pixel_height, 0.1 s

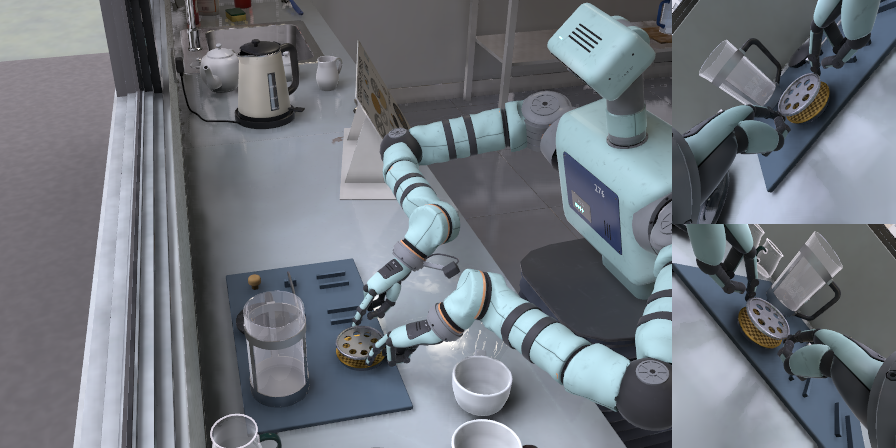R 61 859 1070, -10 99 -9, -91 -13 -38, 0, tips 28 66 79, 24 94 102, 4 34 54. L 90 859 936, -13 99 3, 99 13 3, 0, tips 28 -66 79, 24 -91 102, 5 -34 54. Base. Camera 889, -1 52 85, 100 2 0

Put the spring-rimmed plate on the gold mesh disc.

R379320027500498500500t500500500i505501499m500500500 L399368027500502500500t500499499i505496498m500500500 B500500500
